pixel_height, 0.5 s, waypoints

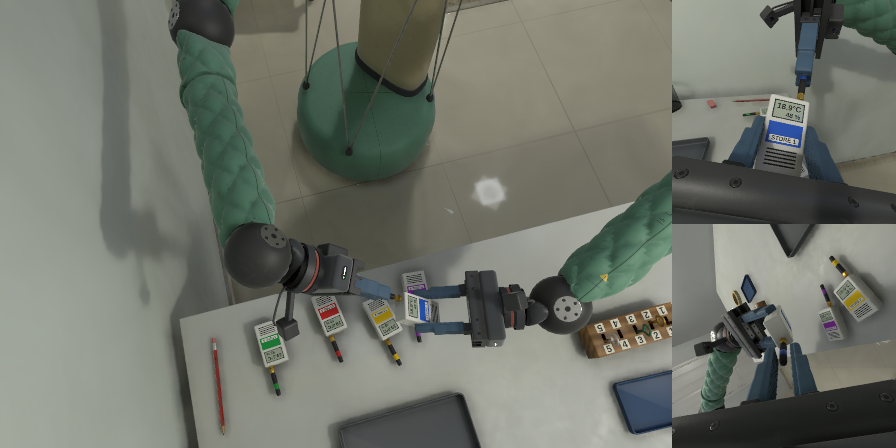R 65 710 130, 80 59 -12, -58 81 13, 16. L 140 752 107, -98 21 -2, 2 18 98, 44. Camera 923, 0 95 32, 100 0 0

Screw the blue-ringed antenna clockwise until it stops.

R376291213518514497484 L421310171500500500490
